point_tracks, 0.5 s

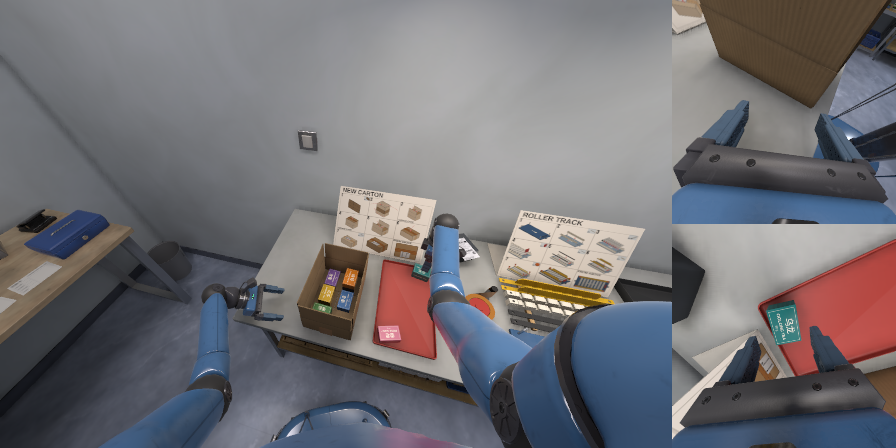R 378 157 927, 0 70 72, -46 64 -62, 70. L -209 297 835, 84 29 46, 13 71 -69, 94. Base. Camera 881, 0 -70 -72
0: (435.5, 242.4, 0.841)
1: (428.5, 253.0, 0.955)
2: (424.0, 269.1, 0.899)
10: (246.0, 298.5, 0.779)
11: (278.3, 318.1, 0.796)
12: (279.5, 288.8, 0.874)
base: (0.000, 0.000, 0.000)

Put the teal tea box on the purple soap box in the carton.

0: (431.4, 249.0, 0.871)
1: (424.6, 258.4, 0.985)
2: (420.6, 274.5, 0.929)
10: (245.9, 298.5, 0.779)
11: (278.2, 318.1, 0.795)
12: (279.4, 288.9, 0.874)
